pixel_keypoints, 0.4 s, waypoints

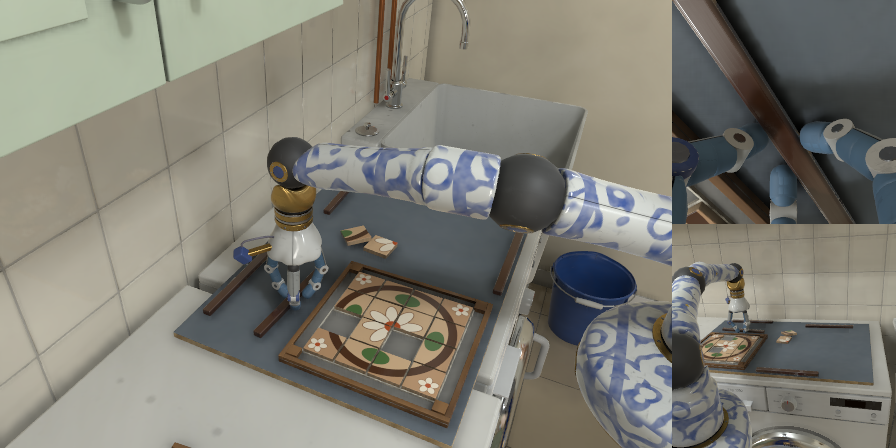R -68 120 948, -2 84 55, 0 -55 84, 24, tips 0 -20 147, 18 10 147, -17 10 147. Base. Camera 651, 2 -83 -55

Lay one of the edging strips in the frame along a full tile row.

R458514497460609505460594490t500505499i493496498m504498499 B500500500
